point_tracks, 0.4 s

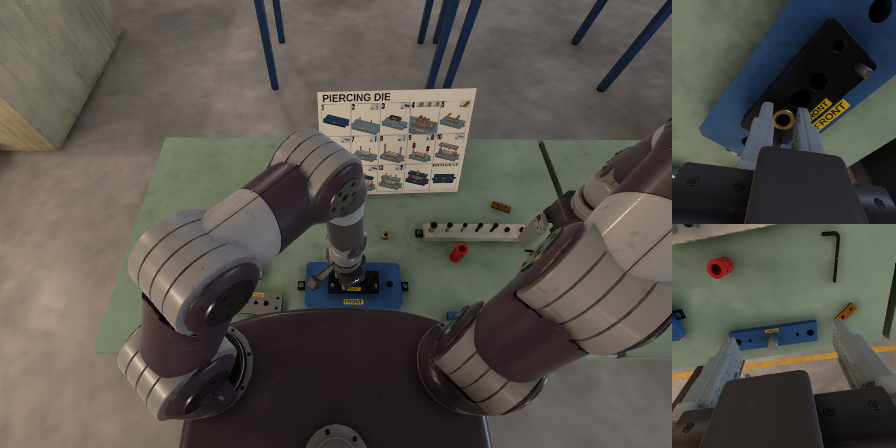R 443 32 689, 0 48 87, 100 -1 1, 94. L 20 139 838, 0 49 87, 49 76 -42, 23. Base. Head -1 61. Camera 1719, 0 -48 -88
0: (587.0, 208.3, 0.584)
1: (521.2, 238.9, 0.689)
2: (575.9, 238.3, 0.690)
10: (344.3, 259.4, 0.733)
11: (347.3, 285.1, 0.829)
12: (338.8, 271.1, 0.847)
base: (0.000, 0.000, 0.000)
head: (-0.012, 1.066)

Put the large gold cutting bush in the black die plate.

0: (586.9, 208.3, 0.584)
1: (521.2, 238.8, 0.689)
2: (575.9, 238.3, 0.690)
10: (344.6, 259.4, 0.734)
11: (349.1, 287.7, 0.826)
12: (337.6, 268.7, 0.851)
base: (0.000, 0.000, -0.001)
head: (-0.013, 1.066)
